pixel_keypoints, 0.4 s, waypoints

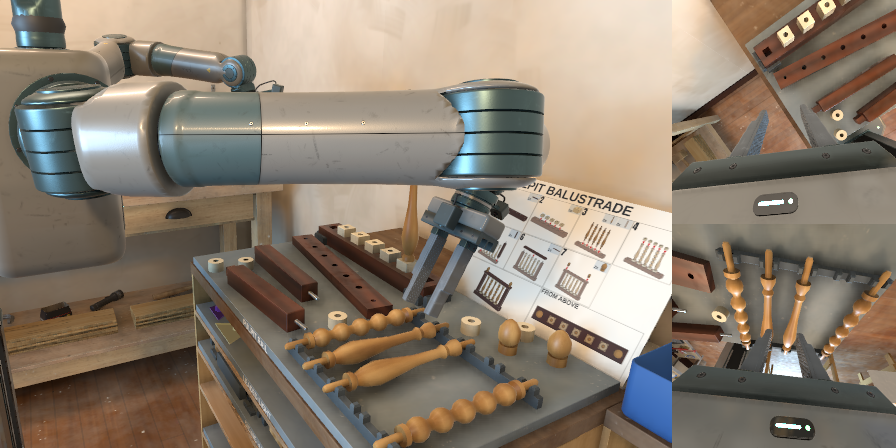R 139 125 834, -44 90 3, 50 28 -82, 45. L -177 -134 1338, 24 92 31, 8 30 -95, 60. Base. Camera 497, 3 -95 -30

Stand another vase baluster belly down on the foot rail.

R629563492575646480602673478 L418354500 B500500500
